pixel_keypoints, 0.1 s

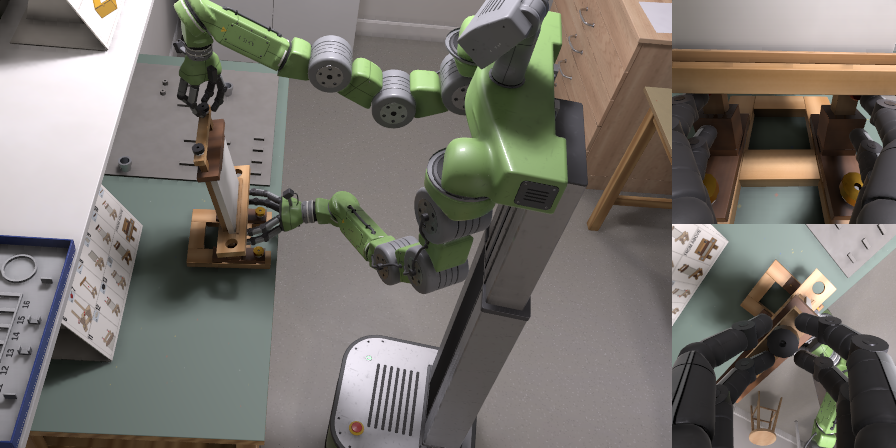R -313 -280 1739, -8 65 76, 70 -50 50, 18, tips 18 -17 146, 18 17 147, -18 16 147, -18 -17 147. L -234 -19 1946, -99 8 8, -1 -76 65, 125, tips 19 71 146, 18 -70 146, -18 -70 147, -18 70 147. Base. Camera 1579, 10 -65 -76

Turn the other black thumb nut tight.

R364262500365328500370317500t500505500i500495500m500494500r500505500 L456483500413458500409519500t500499500i500501500m500500500r500501500 B500500500
